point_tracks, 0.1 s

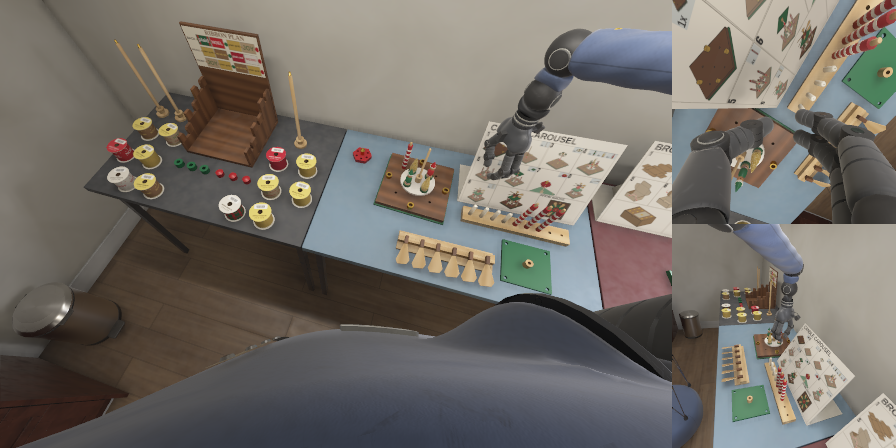R 507 -183 919, 1 51 86, 20 84 -50, 27, tips 0 -26 177, 15 24 178, -15 24 178. Base. Camera 932, -1 -48 -88
0: (510.8, 137.9, 0.816)
1: (488.1, 161.1, 0.931)
2: (495.0, 171.9, 0.907)
3: (0.000, -0.026, 0.177)
4: (0.015, 0.024, 0.178)
5: (-0.015, 0.024, 0.178)
base: (0.000, 0.000, 0.000)

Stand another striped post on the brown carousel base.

0: (527.0, 145.2, 0.805)
1: (502.8, 167.7, 0.920)
2: (508.0, 179.0, 0.896)
